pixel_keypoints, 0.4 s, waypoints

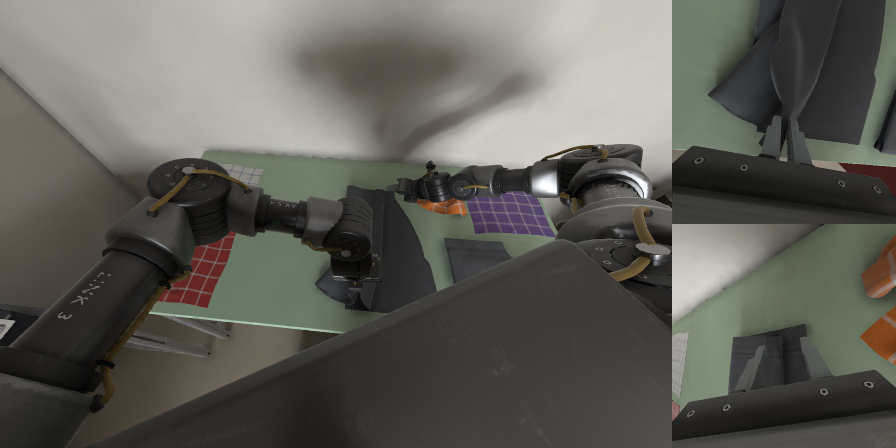R 222 -126 878, -39 -9 92, 90 20 40, 45. L 63 143 630, 16 38 91, 98 1 -17, 10. Base. Head -22 56. Camera 1518, 0 -56 -83

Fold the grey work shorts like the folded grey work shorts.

R584444489554443492568450491 L519565499527578501518577499 B500500500
